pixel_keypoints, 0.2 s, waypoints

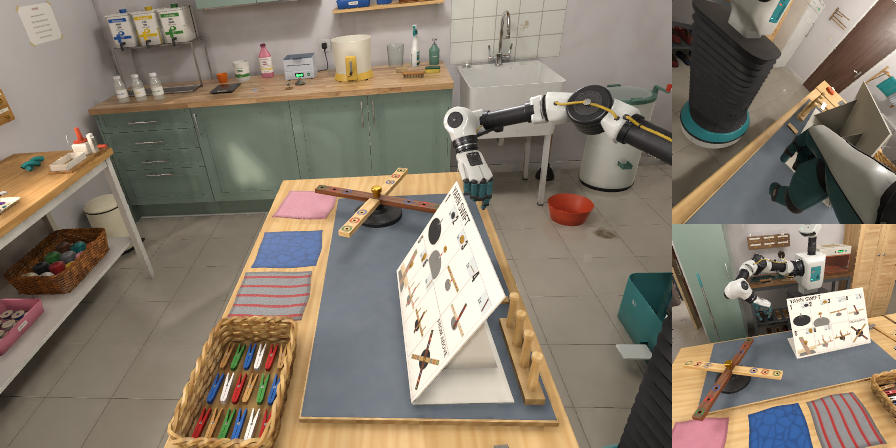R 392 -63 1218, 12 86 50, 17 48 -86, 19, tips 15 23 124, 15 70 125, 7 44 75, -10 40 66, -21 39 60. Base. Camera 770, -10 -85 -51

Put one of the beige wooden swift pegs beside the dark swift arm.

R643404501638460501645469501t500500500m500500500r500500500l500500500 B504545477
